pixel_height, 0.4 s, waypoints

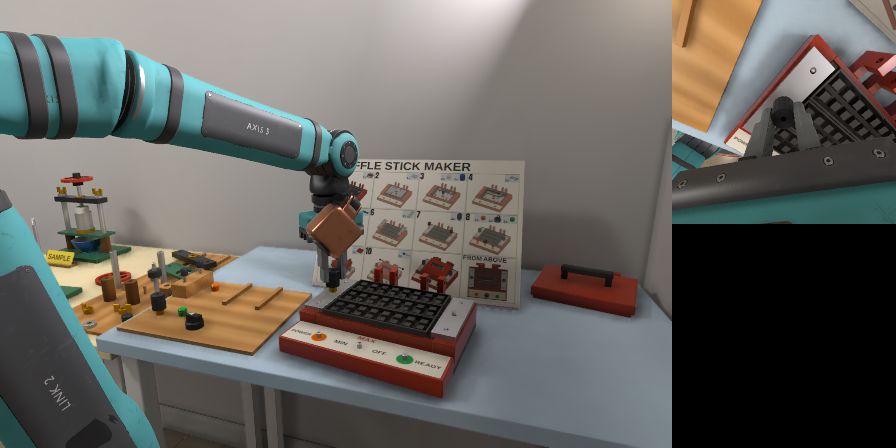R -12 280 744, 0 100 0, 90 0 43, 24. Camera 368, -1 24 97, 100 2 0

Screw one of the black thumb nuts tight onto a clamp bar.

R331272088501604501494
